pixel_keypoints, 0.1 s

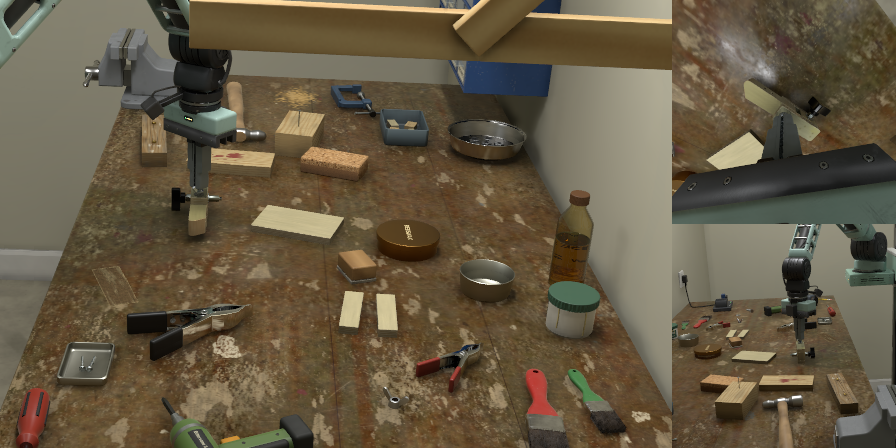R -214 -69 1749, -6 91 42, -79 -30 53, 2. Camera 1651, 6 -91 -41

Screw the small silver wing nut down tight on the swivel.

R364329501364441500361435502
